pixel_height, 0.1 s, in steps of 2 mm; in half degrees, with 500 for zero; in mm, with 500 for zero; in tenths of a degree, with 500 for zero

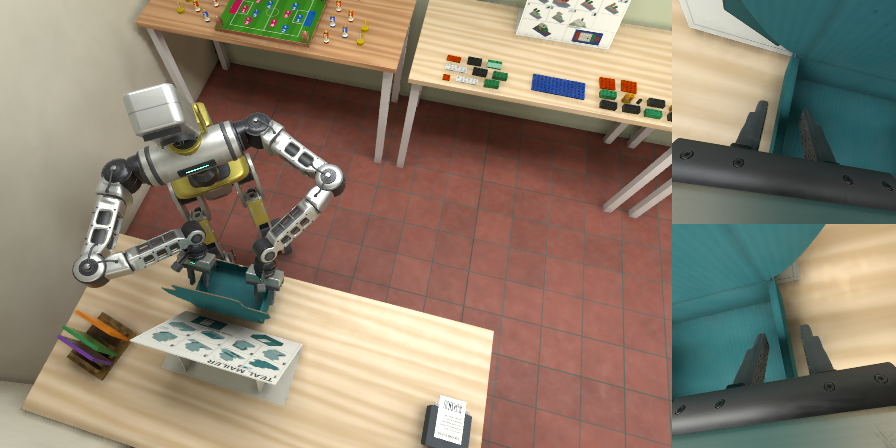R -490 1335 428, -12 87 -48, -97 0 24, 38. L -266 1340 370, -12 87 -49, -97 0 24, 38. Base. Camera 2188, -2 90 43, 100 2 0

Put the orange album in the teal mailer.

R192275447505495502500 L268293440
